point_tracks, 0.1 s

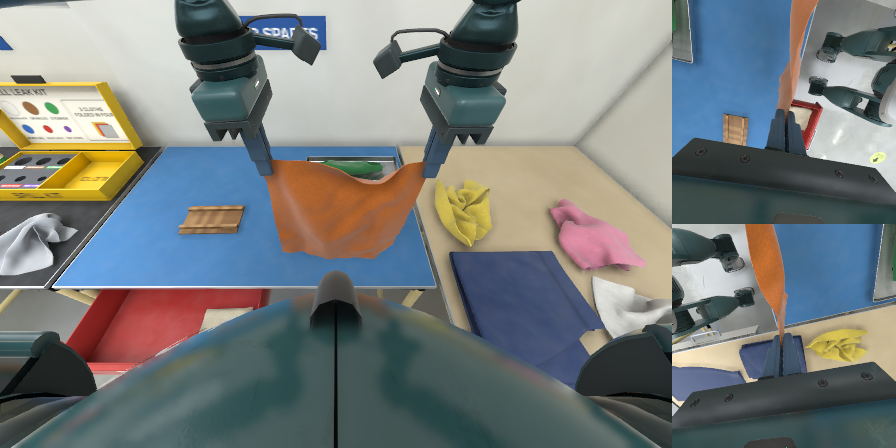R 142 -85 338, 2 62 79, 0 -79 62, 2. L -105 -88 332, 7 62 78, 0 78 -62, 2. Base. Head 0 52. Camera 1336, 0 -62 -78
0: (463.1, 76.5, 0.243)
1: (430.8, 171.2, 0.331)
2: (427.1, 162.1, 0.345)
10: (229.0, 70.6, 0.238)
11: (263.0, 168.5, 0.325)
12: (265.9, 159.4, 0.339)
base: (0.000, 0.000, 0.000)
head: (0.000, 0.899)

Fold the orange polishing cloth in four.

0: (466.1, 100.2, 0.246)
1: (431.9, 187.6, 0.334)
2: (428.5, 178.7, 0.346)
10: (225.5, 95.6, 0.241)
11: (260.3, 185.7, 0.328)
12: (263.1, 176.8, 0.341)
